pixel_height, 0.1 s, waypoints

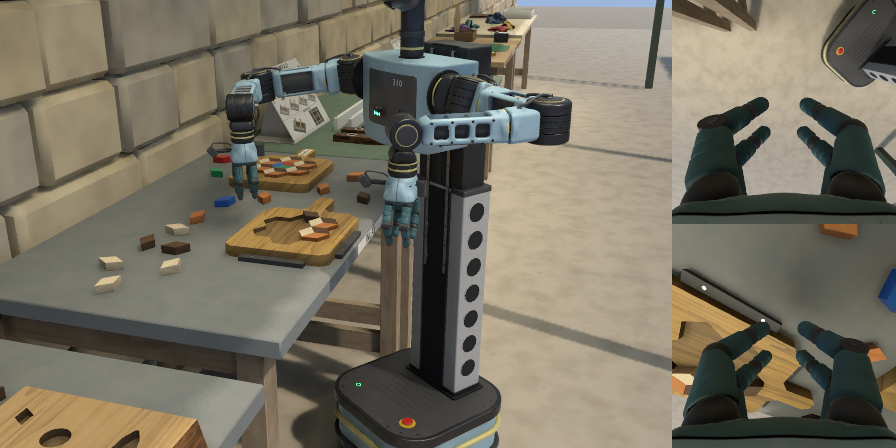R -240 582 1800, 1 100 0, -25 0 97, 28, tips 18 -22 131, 19 22 131, -19 22 131, -19 -22 131. L 128 557 1410, 0 100 0, 34 0 94, 31, tips 18 24 131, 19 -24 131, -19 -24 131, -19 24 131. Base. Camera 672, 0 35 94, 100 1 0

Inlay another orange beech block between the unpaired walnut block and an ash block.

R223191087500460501501t500499500i500500500m500501500r500500500 L400235115500501500501t500500500i500500500m500500500 B500500500
